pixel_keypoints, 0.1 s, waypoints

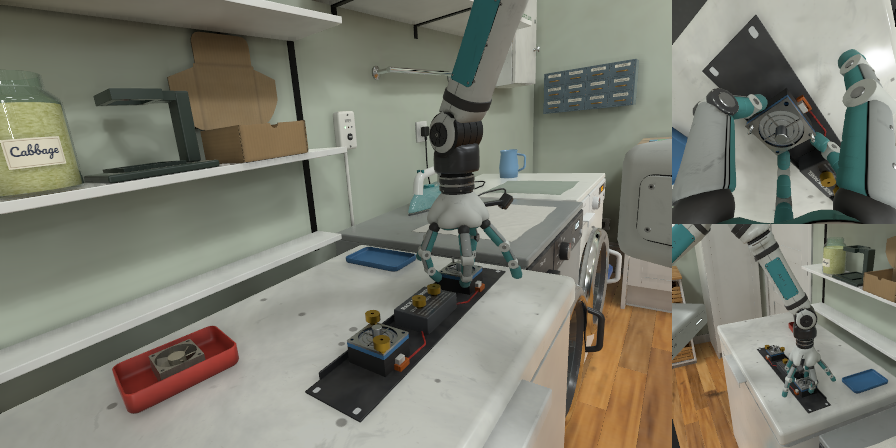R 230 86 698, 10 97 24, -66 25 -71, 72, tips 0 -45 147, 92 -30 144, 26 35 147, -26 35 146, -98 -32 141. Base. Camera 313, -11 -96 -24

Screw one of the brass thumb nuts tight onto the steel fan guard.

R619474500631554503609581496t500497500i516495490m502503500r498503500l490497492 B500500500
